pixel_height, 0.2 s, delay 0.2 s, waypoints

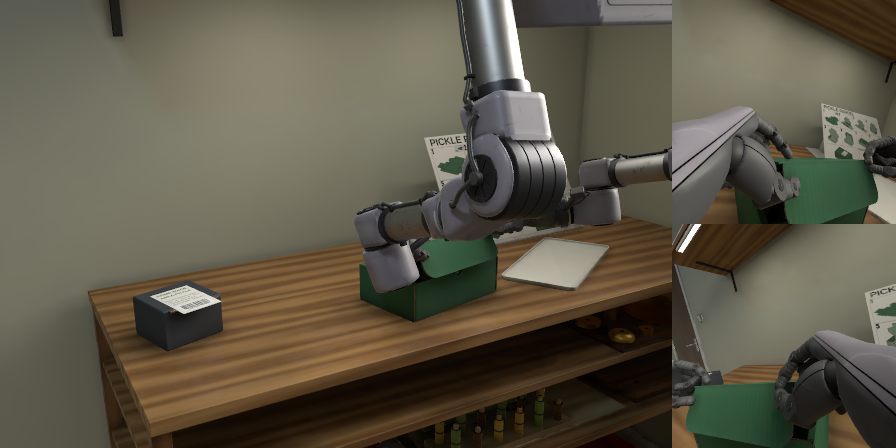R 294 386 1310, -82 49 -31, -52 -40 75, 0, tips 16 42 119, 21 52 120, 5 44 66, -12 42 58, -27 38 54. L 139 387 1200, 57 48 67, 54 40 -74, 13, tips 16 -27 124, 22 -65 125, 5 -44 74, -11 -40 65, -27 -38 59. Base. Camera 525, -1 27 96, 100 3 0

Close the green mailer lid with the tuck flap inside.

R485232130513499513517t499484505i501521507m500500506r500499506l500499505 L414251130516501508503t498503501i501498501m500500500r500500501l500500501 B500500500
